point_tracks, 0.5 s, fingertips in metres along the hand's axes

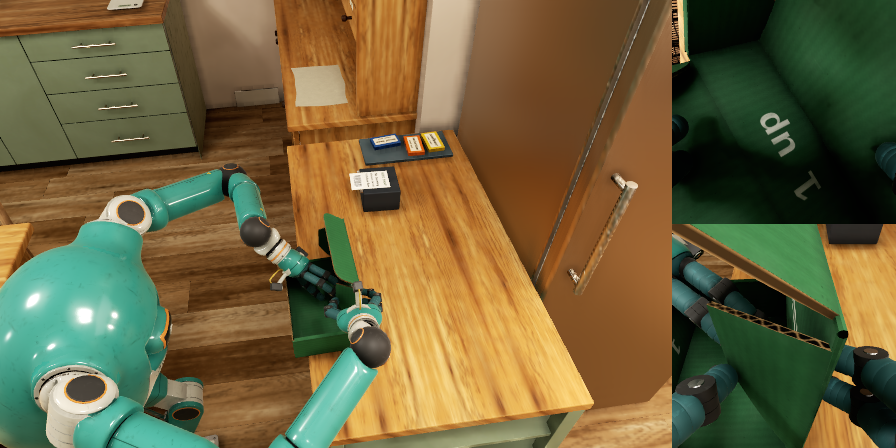R 35 168 1110, -11 -21 97, 99 -15 8, 47, tips 0 -36 146, 12 28 147, -12 28 147. L -16 171 1218, 74 65 18, -39 20 90, 109, tips 0 64 146, 12 -63 146, -12 -63 147. Base. Camera 1898, -3 -71 -71
0: (359.4, 320.3, 0.993)
1: (335.9, 301.1, 1.107)
2: (365.7, 296.3, 1.112)
3 thumb: (0.000, -0.036, 0.146)
4 index: (0.012, 0.028, 0.147)
5 middle: (-0.012, 0.028, 0.147)
10: (291.0, 261.9, 1.196)
11: (318.5, 295.2, 1.276)
12: (338.9, 291.3, 1.160)
13 thumb: (0.000, 0.064, 0.146)
14 index: (0.012, -0.063, 0.146)
15 middle: (-0.012, -0.063, 0.147)
base: (0.000, 0.000, 0.000)

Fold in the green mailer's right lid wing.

0: (366.0, 322.3, 0.990)
1: (337.2, 305.2, 1.100)
2: (366.0, 297.7, 1.111)
3 thumb: (0.000, -0.035, 0.145)
5 middle: (-0.012, 0.029, 0.147)
10: (291.2, 263.6, 1.205)
11: (316.6, 296.7, 1.293)
12: (340.3, 292.9, 1.163)
13 thumb: (0.000, 0.090, 0.136)
14 index: (0.012, -0.063, 0.147)
